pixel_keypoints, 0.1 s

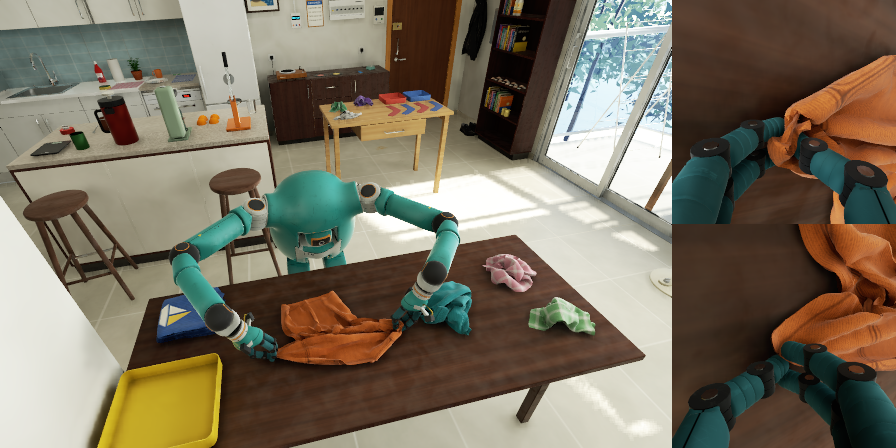R -201 404 1059, 49 65 58, 86 -46 -21, 0, tips 0 -5 146, 12 6 148, -12 1 145. L 205 332 1122, -37 80 47, -85 -8 -53, 0, tips 0 10 146, 12 -6 147, -12 -4 146. Base. Camera 959, -5 -82 -58

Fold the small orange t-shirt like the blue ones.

R410667500431696501438691499t500511494i500489494m500495498 L579611500t500488494i500510496m500508497 B500500500
